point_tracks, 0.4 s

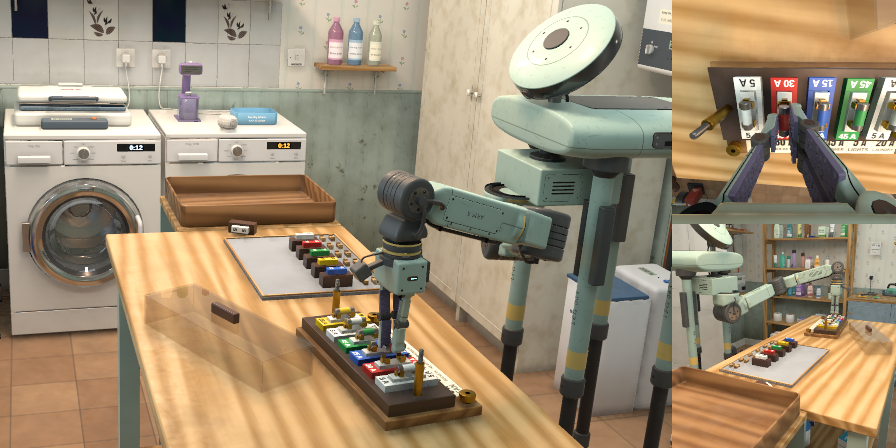R 97 189 1519, -5 96 28, -40 -28 87, 12. Base. Camera 708, 6 -96 -28
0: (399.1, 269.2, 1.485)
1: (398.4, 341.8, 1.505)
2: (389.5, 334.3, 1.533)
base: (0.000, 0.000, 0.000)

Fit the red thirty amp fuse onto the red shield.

0: (398.4, 273.9, 1.489)
1: (396.7, 345.6, 1.511)
2: (389.8, 339.3, 1.534)
